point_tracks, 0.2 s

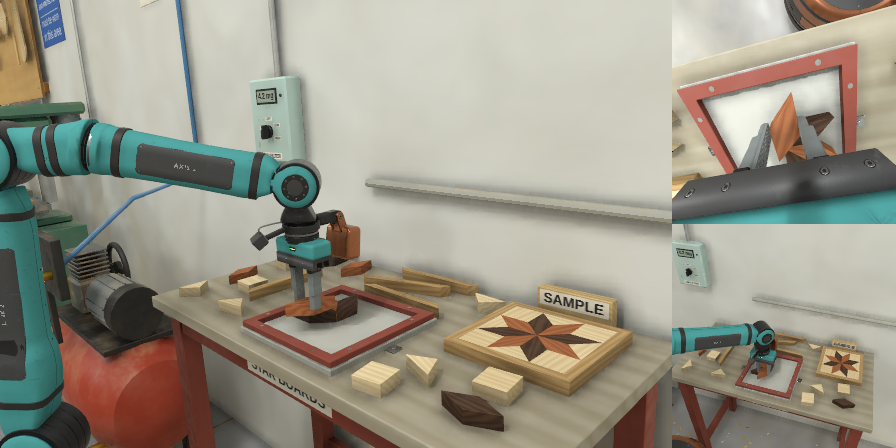R -54 144 1039, 7 97 23, -66 -13 74, 37. Camera 1291, -7 -97 -22
0: (301.3, 238.0, 1.011)
1: (316.1, 302.4, 1.017)
2: (297.4, 295.5, 1.060)

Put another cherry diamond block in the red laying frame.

0: (301.2, 237.9, 1.012)
1: (309.9, 300.1, 1.032)
2: (303.4, 297.7, 1.046)
